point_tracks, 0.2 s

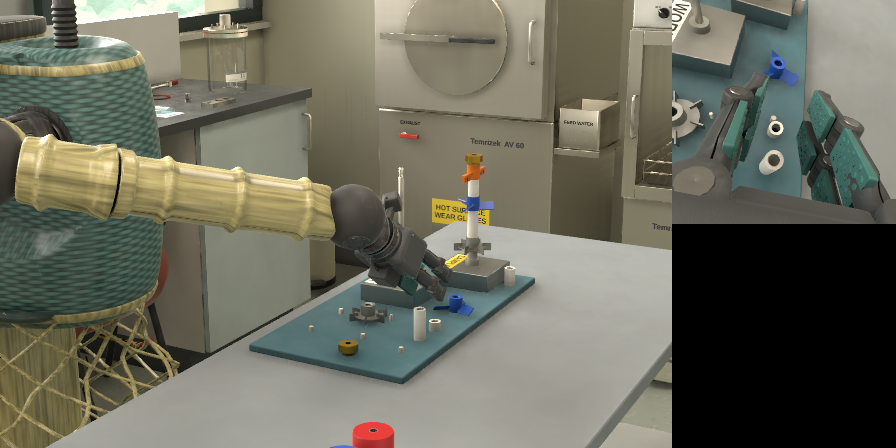R 134 82 1676, 48 40 78, 81 14 -57, 38. Camera 627, -1 -96 -27
0: (389.1, 247.5, 1.582)
1: (408.4, 274.8, 1.692)
2: (441.3, 281.2, 1.660)

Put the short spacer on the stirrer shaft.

0: (392.3, 250.4, 1.581)
1: (410.9, 278.0, 1.691)
2: (443.9, 284.5, 1.659)
